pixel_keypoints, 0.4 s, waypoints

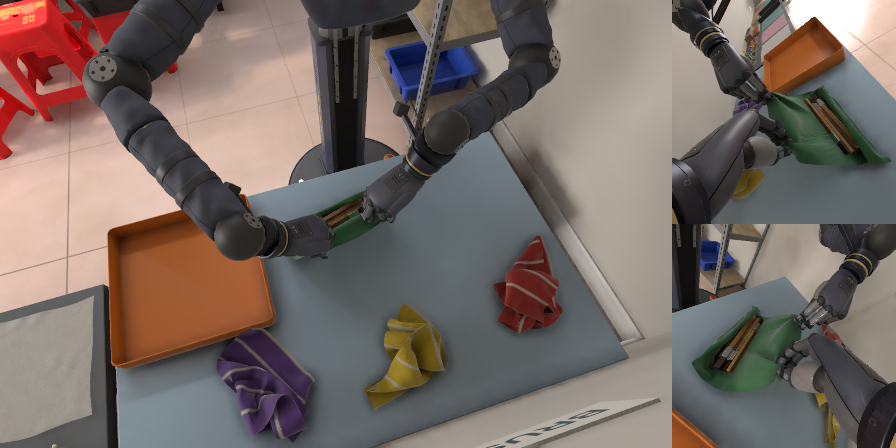R -51 47 773, 4 45 89, 87 -46 20, 0, tips 17 55 122, 23 70 125, 6 63 124, -10 43 56, -22 42 51. L 93 -28 807, 3 45 89, 86 -46 20, 0, tips 14 -50 123, 24 -60 125, 6 -64 125, -10 -43 56, -22 -42 51. Base. Camera 847, -3 -45 -89

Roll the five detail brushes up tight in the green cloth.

R473511508474553506483546506t499505497i501499500m500495498r501500500l500500500 L554448508553491507545497507t503488495i499506498m500506498r500500500l501500500 B500500500
